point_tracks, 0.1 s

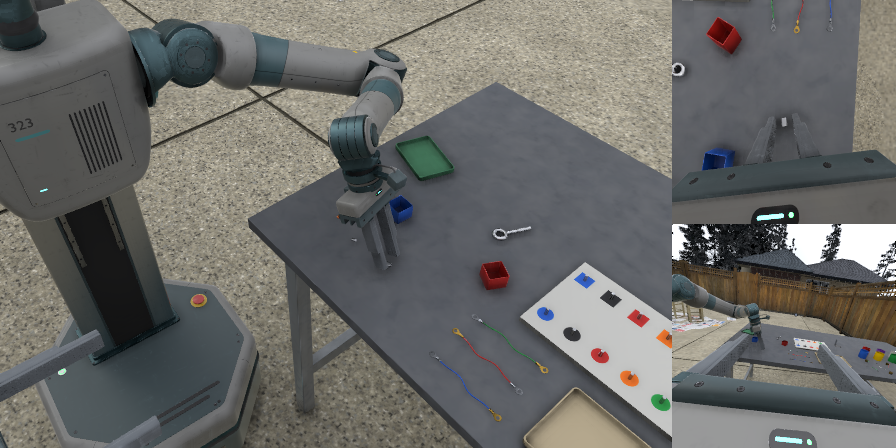R -238 176 671, 76 -41 50, 64 55 -54, 128. L 97 61 1172, 26 80 54, -61 57 -55, 30. Camera 915, 1 -69 -72
0: (3.9, 448.6, 0.611)
1: (88.3, 339.6, 0.710)
2: (149.8, 432.9, 0.631)
10: (371.1, 203.8, 1.108)
11: (378.1, 263.0, 1.159)
12: (392.8, 247.3, 1.186)

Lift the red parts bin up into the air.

0: (3.9, 448.6, 0.611)
1: (88.2, 339.6, 0.711)
2: (149.7, 432.9, 0.631)
10: (372.0, 208.5, 1.114)
11: (379.0, 267.2, 1.165)
12: (393.6, 251.5, 1.193)
